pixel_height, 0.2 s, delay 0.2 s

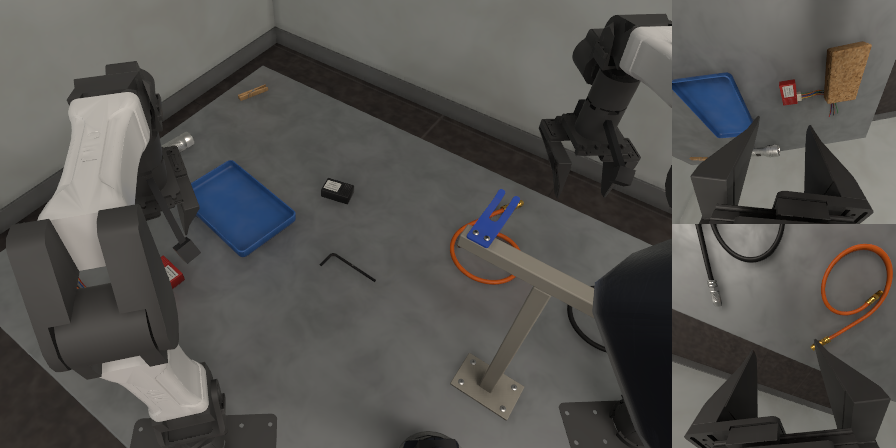R 400 624 572, -1 100 -4, -100 -1 -4, 75. L -253 594 458, -18 96 20, -90 -7 -44, 61. Camera 741, 0 78 63, 100 0 0

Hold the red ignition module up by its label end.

L157246109525462507500
